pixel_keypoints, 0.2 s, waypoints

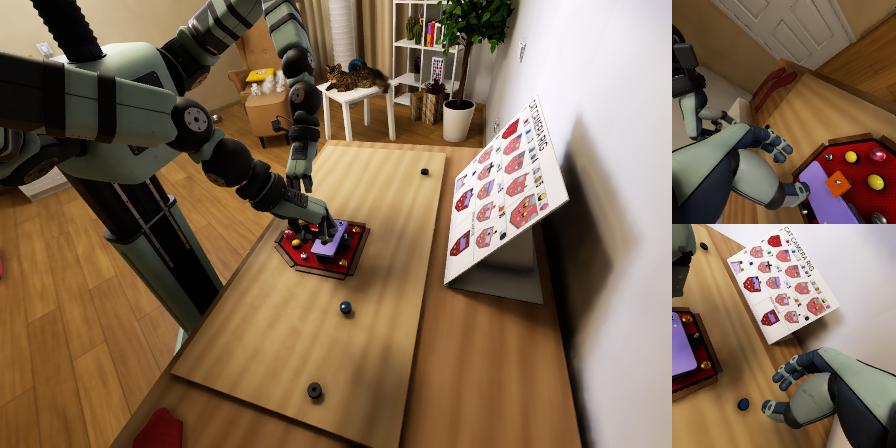R -39 25 570, 11 74 66, 99 -9 -7, 21, tips 12 22 105, 20 56 105, 5 57 106, -8 34 55. L -74 -68 714, 15 74 65, 25 -67 70, 36, tips 12 -15 104, 20 -64 105, 5 -64 106, -8 -34 56. Base. Camera 590, -11 -74 -66

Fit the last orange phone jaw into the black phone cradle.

R465438498464522499490518498t500499500i500501500m500501500r500500500 L454382501471441504462466498t500501500i500500500m500500500r500500500 B500500500
